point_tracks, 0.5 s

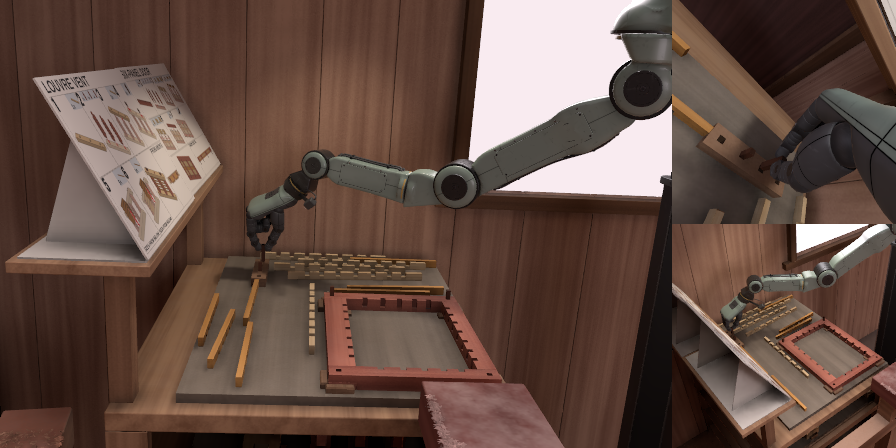R -185 53 1686, -9 87 49, -100 -10 -2, 0, tips 20 45 148, 22 68 150, 8 53 77, -14 50 69. Base. Camera 592, 5 -97 -26
0: (264.5, 202.2, 1.627)
1: (266.4, 244.1, 1.686)
2: (258.6, 243.3, 1.686)
3: (0.020, 0.045, 0.148)
4: (0.022, 0.068, 0.150)
5: (0.008, 0.053, 0.077)
6: (-0.014, 0.050, 0.069)
base: (0.000, 0.000, 0.000)

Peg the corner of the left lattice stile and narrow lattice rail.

0: (284.6, 209.7, 1.548)
1: (283.4, 253.1, 1.608)
2: (275.0, 252.8, 1.603)
3: (0.021, 0.055, 0.145)
4: (0.023, 0.059, 0.147)
5: (0.008, 0.053, 0.076)
6: (-0.014, 0.052, 0.067)
